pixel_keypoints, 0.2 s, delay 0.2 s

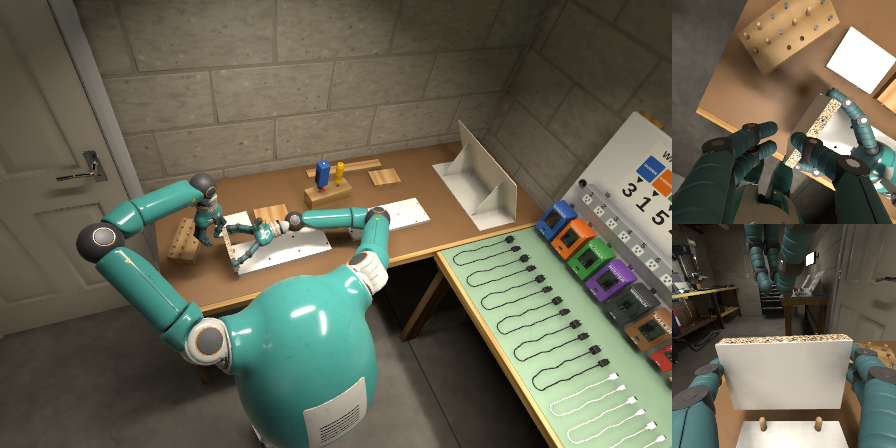R -360 77 1347, -91 37 -20, -42 -74 53, 126, tips 0 -72 146, 12 72 146, -12 70 145. L -398 42 1266, -13 63 76, 62 -55 56, 14, tips 0 16 145, 12 -15 147, -12 -15 146. Base. Camera 1234, 12 -63 -77

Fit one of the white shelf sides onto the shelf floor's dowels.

R433509512405548510395505504t500522505i500496501m500468504 L378478508388510509376519506t500501501i500500500m500500500 B500500500
